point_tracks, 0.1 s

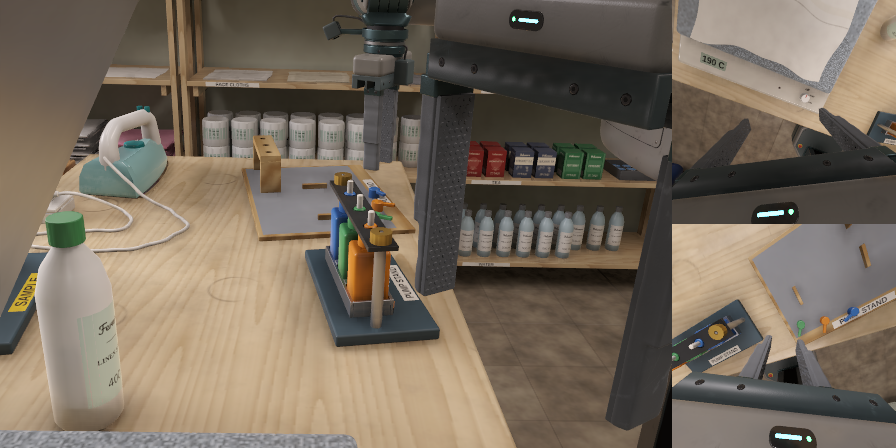R 68 -106 1050, -3 94 35, 44 -30 85, 45. L 96 52 339, -3 93 36, -51 -33 80, 128. Base. Camera 1278, 3 -93 -36
0: (381.5, 82.2, 1.008)
1: (369.4, 161.9, 1.022)
2: (384.9, 153.1, 1.077)
10: (553.9, 91.2, 0.295)
11: (430.5, 268.1, 0.398)
12: (644.7, 399.8, 0.280)
base: (0.000, 0.000, 0.000)

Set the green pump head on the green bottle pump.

0: (379.9, 101.2, 1.057)
1: (368.1, 177.2, 1.072)
2: (383.6, 167.1, 1.129)
10: (553.9, 91.0, 0.295)
11: (430.6, 268.0, 0.398)
12: (644.9, 399.4, 0.280)
